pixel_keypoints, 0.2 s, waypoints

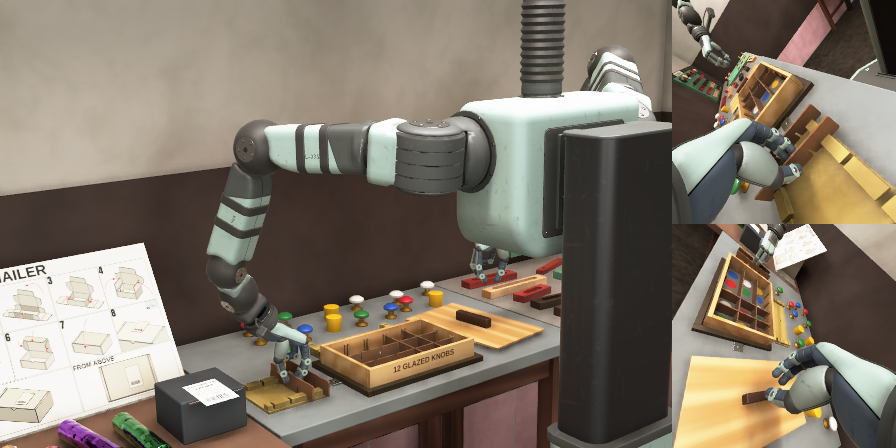R 330 114 1893, 4 98 21, -100 2 7, 13, tips 13 26 104, 20 52 105, 5 52 105, -8 34 55. L -81 281 1645, 2 98 22, -83 14 -55, 13, tips 13 -27 104, 19 -52 106, 5 -52 105, -8 -34 55. Base. Camera 1451, -3 -97 -22

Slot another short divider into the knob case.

R652496500659578500647578500t500500500i500500500m500501500r500500500 L454635500447731499464723501t500501501i499500500m500499500r500500500 B500500500
